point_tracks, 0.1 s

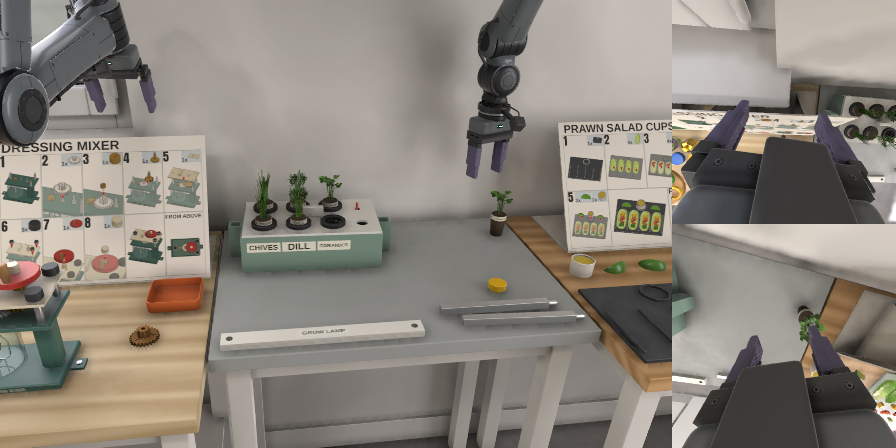R 343 -127 1257, -2 89 45, 86 -21 46, 67. L -431 -246 1121, -1 69 73, 100 1 0, 94. Base. Camera 617, 1 -89 -45
0: (491.4, 117.0, 1.204)
1: (469.6, 171.3, 1.237)
2: (497.4, 164.9, 1.278)
10: (108.0, 49.6, 1.034)
11: (152.9, 103.5, 1.121)
12: (97.3, 103.0, 1.120)
base: (0.000, 0.000, 0.000)

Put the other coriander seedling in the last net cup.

0: (505.7, 124.0, 1.216)
1: (483.9, 177.6, 1.250)
2: (511.2, 171.1, 1.289)
10: (107.9, 49.7, 1.034)
11: (152.8, 103.6, 1.121)
12: (97.1, 103.1, 1.120)
